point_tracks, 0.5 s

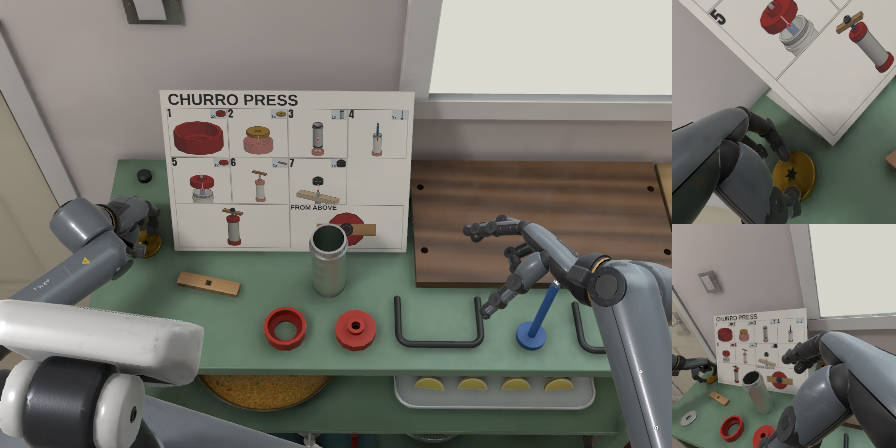R 195 61 1044, -77 38 52, -4 -83 55, 96, tips 17 -13 122, 29 106 123, 6 107 125, -13 40 67. L -352 30 1421, -1 55 83, -26 80 -54, 15, tips 18 -25 118, 26 -68 116, 6 -45 64, -14 -43 56. Base. Camera 1223, 0 -55 -84
0: (564.5, 235.3, 0.982)
1: (487.8, 307.6, 1.012)
2: (475.7, 232.1, 1.076)
3: (0.017, -0.013, 0.122)
4: (0.029, 0.106, 0.123)
5: (0.006, 0.107, 0.125)
6: (-0.013, 0.040, 0.067)
10: (126.4, 201.4, 1.321)
11: (136.8, 247.5, 1.411)
12: (144.3, 231.9, 1.430)
13: (0.018, -0.025, 0.118)
14: (0.026, -0.068, 0.116)
15: (0.006, -0.045, 0.064)
16: (-0.014, -0.043, 0.056)
base: (0.000, 0.000, 0.000)

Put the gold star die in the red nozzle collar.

0: (564.4, 235.2, 0.982)
1: (487.7, 307.5, 1.012)
2: (475.6, 232.0, 1.076)
10: (126.9, 199.0, 1.309)
11: (137.7, 245.0, 1.400)
12: (145.1, 228.8, 1.419)
14: (0.026, -0.069, 0.116)
15: (0.006, -0.044, 0.064)
16: (-0.013, -0.043, 0.056)
